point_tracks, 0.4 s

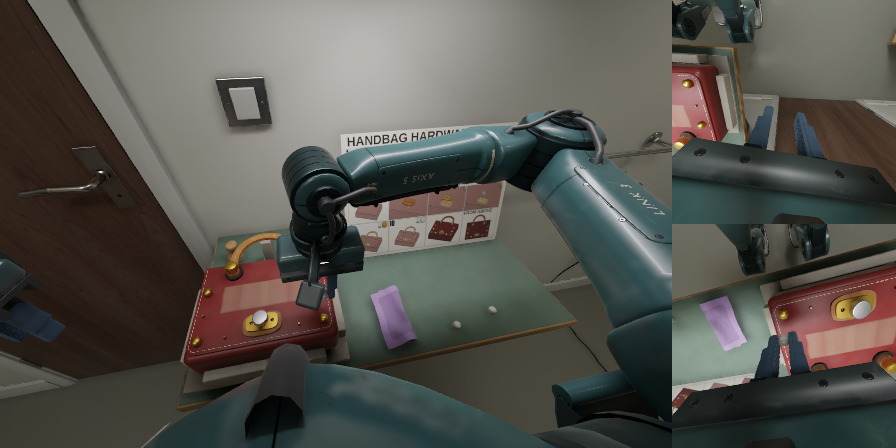R -21 110 386, 0 73 68, -98 13 -13, 14. L -393 138 305, -1 73 68, -100 0 -2, 30. Base. Head -10 43. Camera 481, 0 -73 -68
0: (318.7, 240.6, 0.304)
1: (332.4, 288.4, 0.388)
2: (312.2, 291.7, 0.384)
10: (-77.9, 276.0, 0.223)
11: (12.7, 329.4, 0.304)
12: (52.0, 329.0, 0.305)
base: (0.000, 0.000, 0.000)
head: (-0.176, 0.751)

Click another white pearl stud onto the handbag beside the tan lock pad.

0: (282.7, 259.9, 0.281)
1: (300.9, 307.2, 0.364)
2: (287.9, 309.5, 0.361)
10: (-77.9, 276.2, 0.222)
11: (12.8, 329.5, 0.304)
12: (52.1, 329.1, 0.305)
